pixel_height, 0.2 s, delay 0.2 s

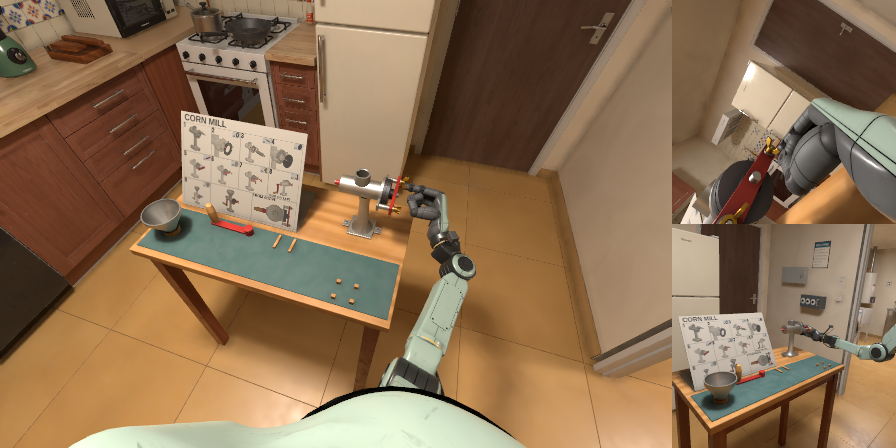R 201 593 649, -80 -14 59, 60 -13 79, 0, tips 27 53 97, 23 61 150, 8 53 89, -14 49 80. Base. Head 31 49. Camera 739, 0 75 66, 100 0 0

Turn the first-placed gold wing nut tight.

R405189153487499505500t500499500i501491497m500500500r500500500 B500500500 E499500
